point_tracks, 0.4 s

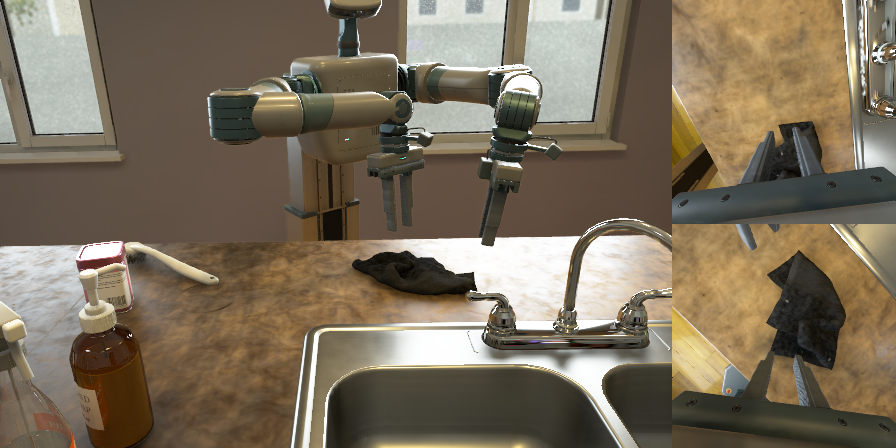R 145 -2 1209, 9 96 28, -81 23 -54, 35. L 311 24 1092, -11 92 38, -13 37 -92, 33. Camera 1541, -3 -93 -37
0: (395.4, 170.4, 1.176)
1: (407.4, 219.4, 1.224)
2: (389.5, 225.0, 1.194)
10: (499.2, 179.6, 1.046)
11: (487.6, 239.9, 1.067)
12: (484.2, 229.9, 1.116)

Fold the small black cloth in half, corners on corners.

0: (395.0, 167.0, 1.192)
1: (408.2, 216.0, 1.235)
2: (388.9, 220.9, 1.209)
10: (492.0, 185.3, 1.047)
11: (480.6, 245.4, 1.068)
12: (477.5, 235.3, 1.117)
